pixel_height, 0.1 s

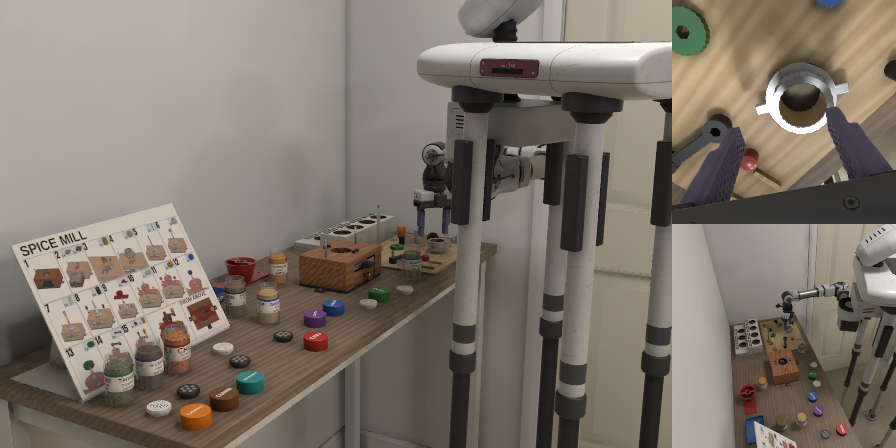R 279 544 2208, -1 100 -1, 92 1 39, 67. Base. Camera 620, 0 23 97, 100 0 0

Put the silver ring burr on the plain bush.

R436231070501501500500 B500500500
